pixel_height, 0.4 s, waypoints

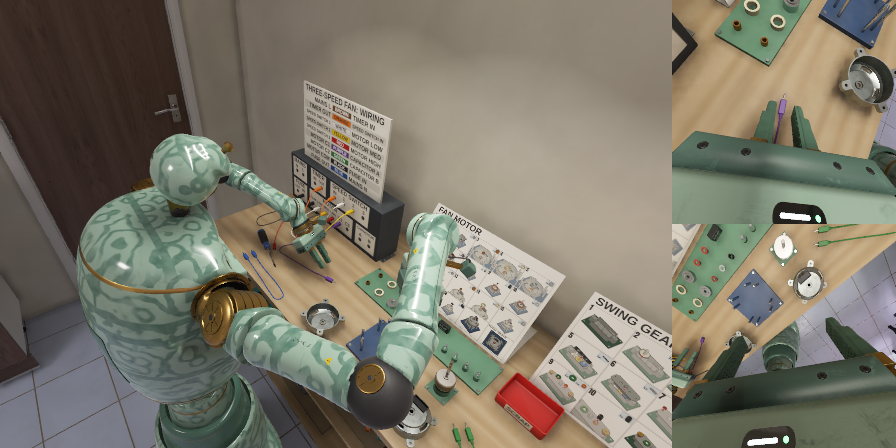R 190 622 525, -1 100 1, 17 1 -99, 110. L -7 859 921, 54 76 -36, -55 0 -83, 22. Base. Camera 932, 2 60 80, 100 -4 0

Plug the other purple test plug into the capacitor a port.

R412309310 L326263067500500500500 B500500500
